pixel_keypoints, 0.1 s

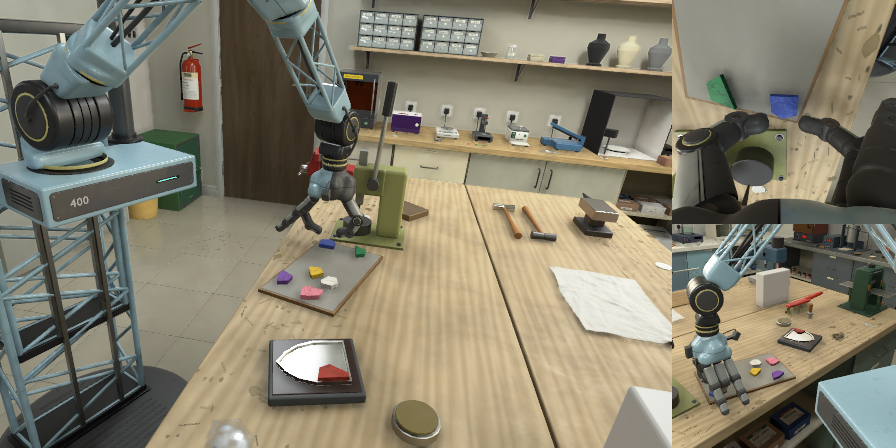R -18 25 1138, -8 91 40, -97 -16 17, 36, tips 0 -31 158, 30 123 159, 0 29 160, -30 119 162. Camera 509, 7 -92 -39

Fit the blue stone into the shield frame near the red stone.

R494454502504522501480516502t500501500i500502498m500500500r500506494
